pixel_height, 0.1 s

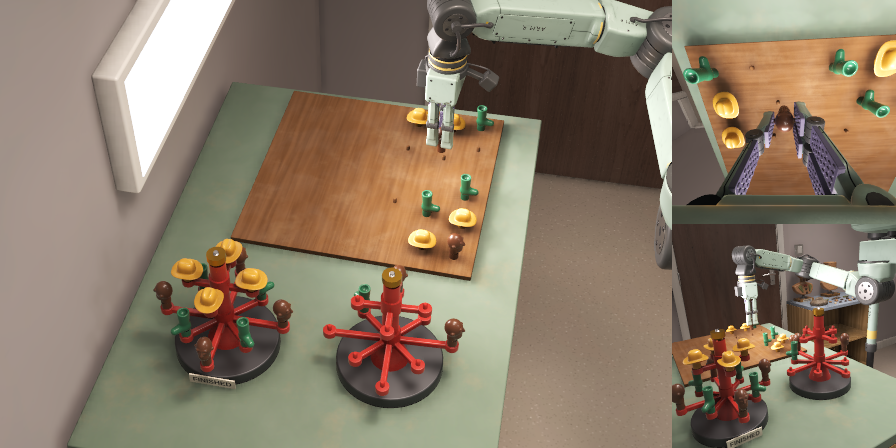R 163 1237 1445, -1 100 0, -29 0 -96, 24. Base. Camera 1320, -1 71 70, 100 2 0

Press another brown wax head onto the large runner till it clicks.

R427138101500528500476 B500500500
